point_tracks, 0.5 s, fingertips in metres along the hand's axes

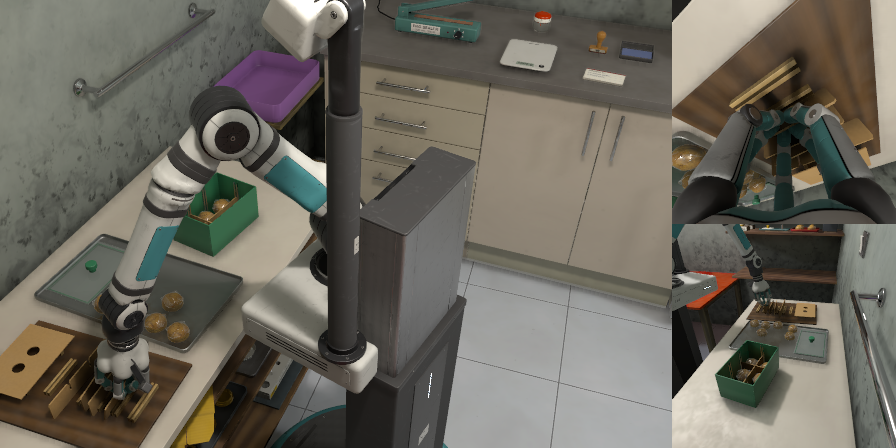R -443 336 1470, -20 73 65, -94 -34 10, 9, tips 0 -12 145, 13 -5 146, 8 10 146, -8 10 146, -12 -5 146. Base. Camera 1223, 0 -79 -62
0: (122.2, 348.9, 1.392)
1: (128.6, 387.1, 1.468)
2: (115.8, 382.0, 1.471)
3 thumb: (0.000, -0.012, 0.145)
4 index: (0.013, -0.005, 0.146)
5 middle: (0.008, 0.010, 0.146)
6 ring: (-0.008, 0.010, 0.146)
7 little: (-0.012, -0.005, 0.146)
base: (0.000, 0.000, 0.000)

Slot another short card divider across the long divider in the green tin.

0: (124.0, 323.0, 1.364)
1: (128.5, 362.6, 1.441)
2: (119.9, 358.7, 1.443)
3 thumb: (0.000, -0.011, 0.145)
4 index: (0.010, -0.003, 0.144)
5 middle: (0.006, 0.007, 0.144)
6 ring: (-0.005, 0.007, 0.144)
7 little: (-0.009, -0.003, 0.144)
